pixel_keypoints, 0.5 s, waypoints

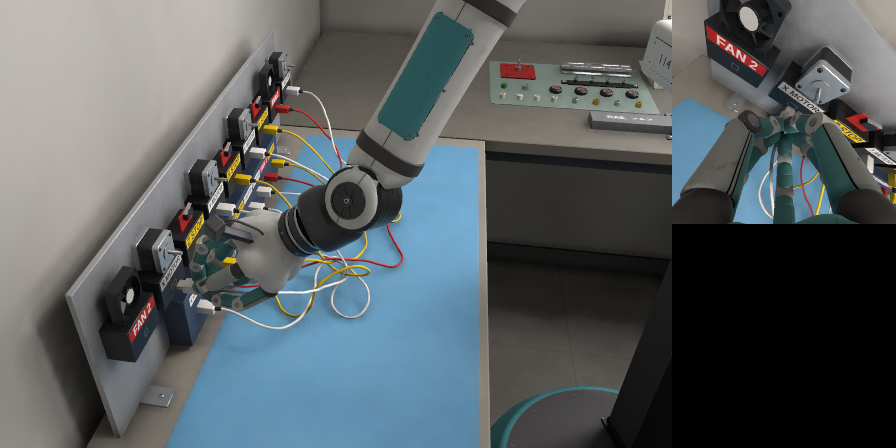R -166 74 814, -78 41 48, 36 -34 87, 8, tips 0 -12 145, 10 -3 145, 7 10 145, -7 10 145, -11 -4 145. Camera 688, -1 -81 -59

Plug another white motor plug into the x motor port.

R431529501361588507369578498t500502499i498500499m499498499r501497499l503502498
